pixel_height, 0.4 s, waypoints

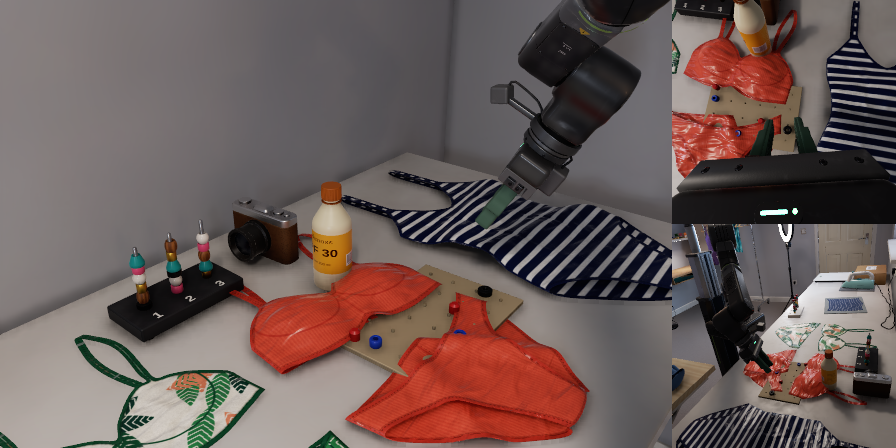R 210 384 799, -45 87 22, 45 1 89, 29. Base. Camera 526, -1 45 90, 100 1 0

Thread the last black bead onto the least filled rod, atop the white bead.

R487258070500500500500 B500500500
